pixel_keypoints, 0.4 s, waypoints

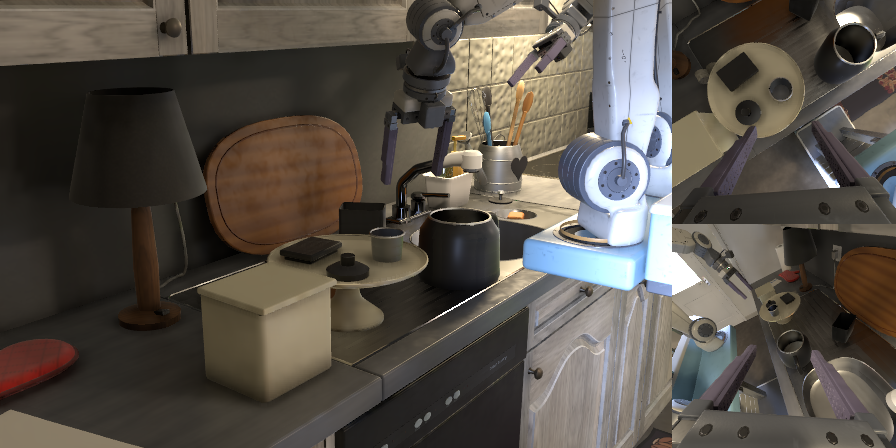R 406 -320 1582, -61 69 -40, -42 15 89, 80. L 121 -83 1179, -7 82 57, 92 -17 36, 80. Camera 521, -1 -96 -27

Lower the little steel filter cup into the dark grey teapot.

R715226500 L549394625577495575520496606
